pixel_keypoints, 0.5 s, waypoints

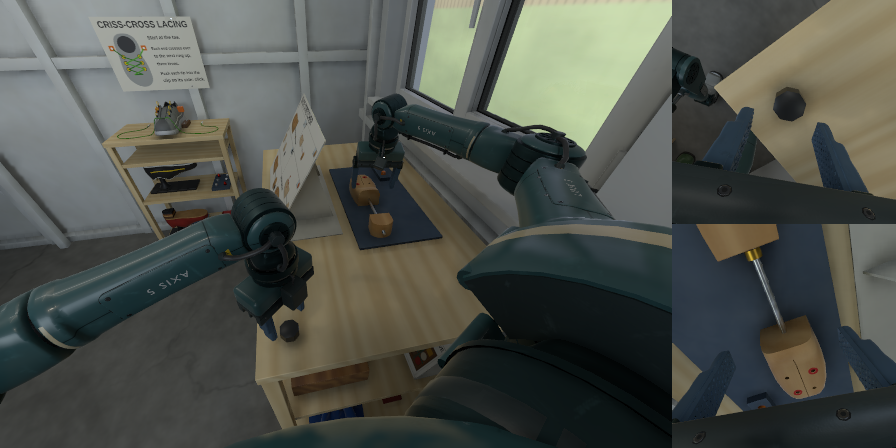R 103 -114 724, -6 62 78, -100 1 -8, 96. L -86 157 437, 0 78 63, 58 -51 63, 56. Base. Head -39 39. Camera 1230, 0 -78 -63

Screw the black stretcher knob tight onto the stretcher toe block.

R541397538553444540514448535 L443581554466624542437671547 B500500500
